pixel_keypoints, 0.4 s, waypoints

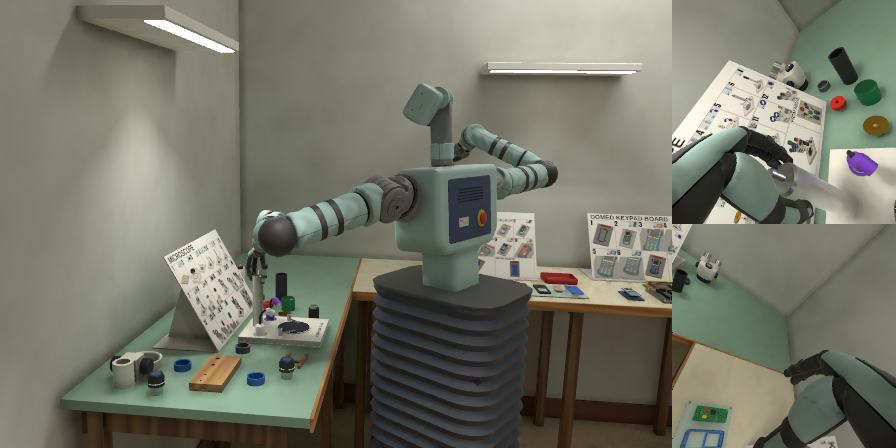R 411 -160 2136, -2 98 18, -78 -13 61, 81, tips 13 -10 103, 18 89 104, 3 90 105. L -233 162 1693, -1 99 17, 64 13 -76, 39, tips 13 -13 104, 20 -65 105, 5 -65 105. Base. Camera 631, 2 -98 -17

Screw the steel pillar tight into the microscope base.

R609388500619437500596434500t500500500i500500500m500500500 L421520500430579513413578488t500495500i500505500m500505500 B500500500
